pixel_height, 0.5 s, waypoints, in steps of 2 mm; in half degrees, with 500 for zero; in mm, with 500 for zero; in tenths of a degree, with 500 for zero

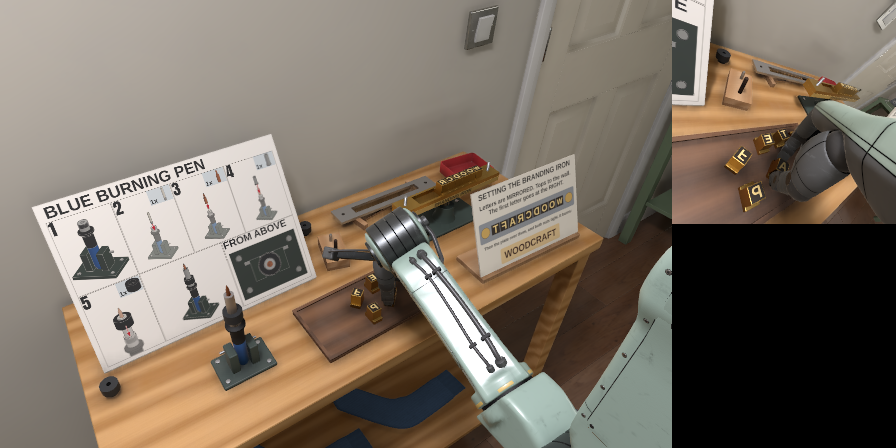R 87 675 632, 0 100 0, 26 0 97, 6, tips 20 37 149, 21 72 150, 8 52 89, -13 48 80. Base. Camera 1532, -1 63 77, 100 2 0

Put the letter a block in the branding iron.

R395266447502490500494t501515495i502485495m500500492r500500494 B500500500
